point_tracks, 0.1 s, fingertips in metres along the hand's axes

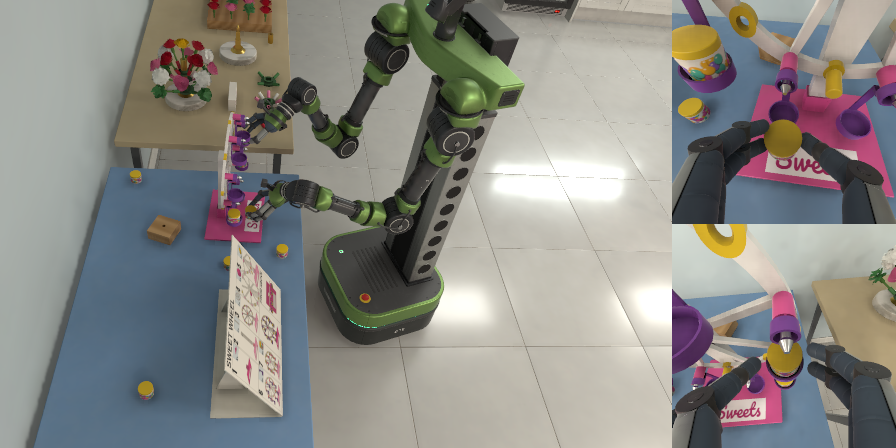R -297 -302 1917, -84 35 41, -1 -77 64, 49, tips 0 -34 146, 12 33 146, -12 33 147. L -283 -47 1922, -82 45 37, -9 -72 69, 31, tips 0 24 145, 12 -24 146, -12 -24 146. Base. Camera 1495, 13 -68 -73
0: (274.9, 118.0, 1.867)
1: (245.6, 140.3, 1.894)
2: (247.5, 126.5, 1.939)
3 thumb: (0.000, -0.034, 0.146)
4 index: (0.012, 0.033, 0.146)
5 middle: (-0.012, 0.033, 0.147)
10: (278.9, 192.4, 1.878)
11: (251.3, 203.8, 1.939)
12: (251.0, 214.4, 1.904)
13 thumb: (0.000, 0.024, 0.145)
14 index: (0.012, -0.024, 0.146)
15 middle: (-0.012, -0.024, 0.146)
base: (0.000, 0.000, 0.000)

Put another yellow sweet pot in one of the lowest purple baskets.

0: (285.6, 118.4, 1.865)
1: (256.3, 141.0, 1.892)
2: (257.8, 127.1, 1.937)
10: (279.0, 192.3, 1.878)
11: (251.3, 205.3, 1.934)
12: (251.1, 212.8, 1.909)
13 thumb: (0.000, 0.013, 0.142)
14 index: (0.012, -0.015, 0.144)
15 middle: (-0.012, -0.014, 0.143)
